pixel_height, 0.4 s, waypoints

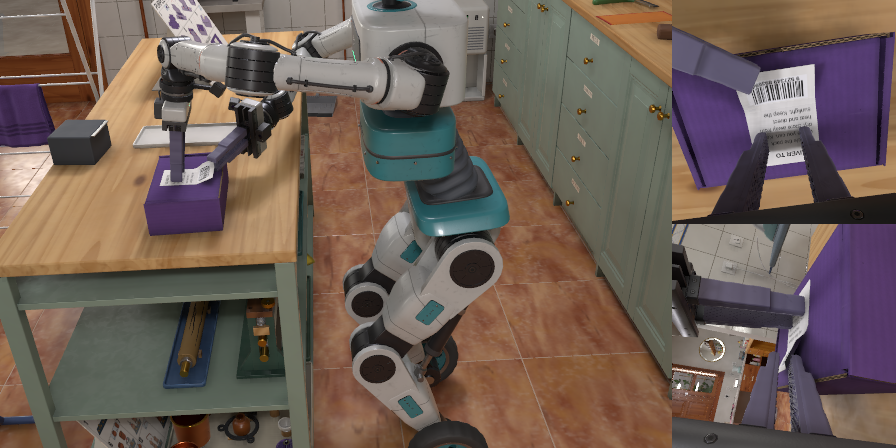R -291 670 1460, -49 17 -86, -2 98 20, 12. L -367 675 1428, -14 99 -1, 8 0 -100, 36. Base. Camera 762, -2 50 87, 100 4 0

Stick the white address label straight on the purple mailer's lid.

R222160090500500500500 L177172084500500500500 B500500500
